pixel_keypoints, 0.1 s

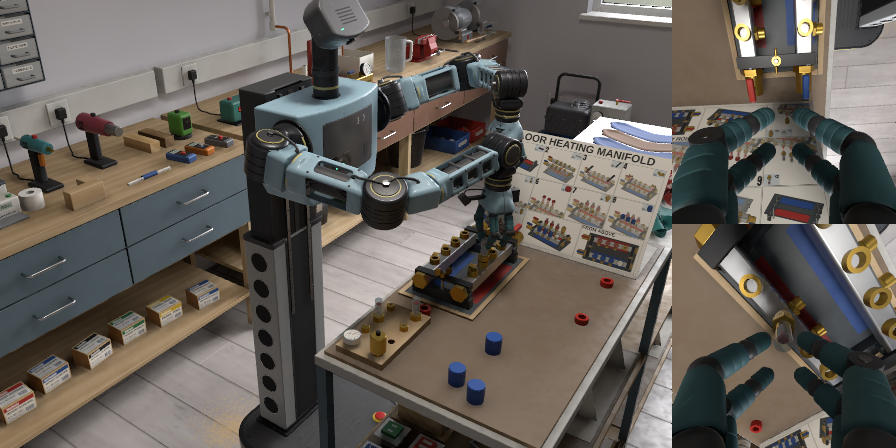R 365 35 1552, 2 89 46, -22 -44 87, 21, tips 18 -18 131, 19 19 131, -19 17 131, -19 -17 131. L 419 -137 1681, 2 89 46, -75 -29 59, 15, tips 19 15 131, 19 -16 131, -19 -15 131, -19 16 131. Base. Camera 889, -2 -89 -46

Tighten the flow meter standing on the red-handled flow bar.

R655448506660522509642514503t500499500i500500500m500502500r500499500 L668350500t500500500i500500500m500500500r500500500 B500500500
